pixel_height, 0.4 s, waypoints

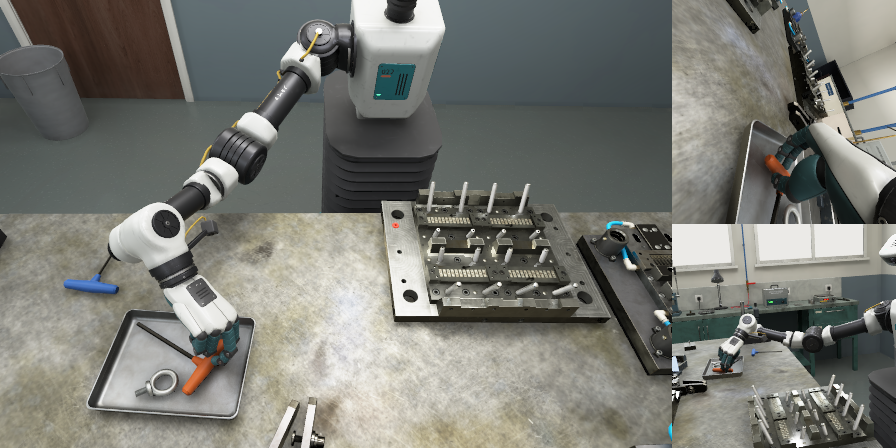R -171 660 292, -9 91 -40, 88 -11 -46, 11, tips 16 32 124, 24 59 126, 7 57 124, -11 43 56, -22 42 51. Camera 686, 3 75 66, 100 -5 0

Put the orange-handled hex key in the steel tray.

R214353022500500500489t504520493i498488495m499492496r500500500l501499500
